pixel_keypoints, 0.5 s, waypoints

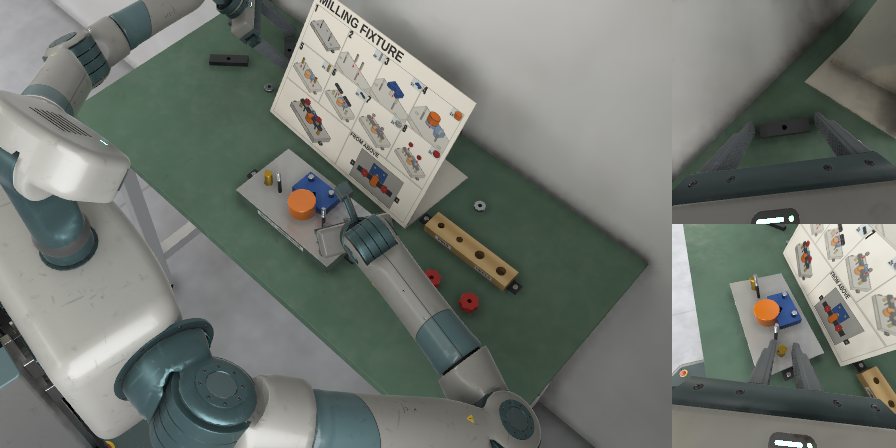R 4 6 1428, -20 -9 98, 95 -24 17, 29. L -108 -413 1759, 64 40 66, 3 84 -54, 111. Camera 2124, 2 -54 -84

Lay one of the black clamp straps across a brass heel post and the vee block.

R571500480545490484574486481 L417193500453260505453215495
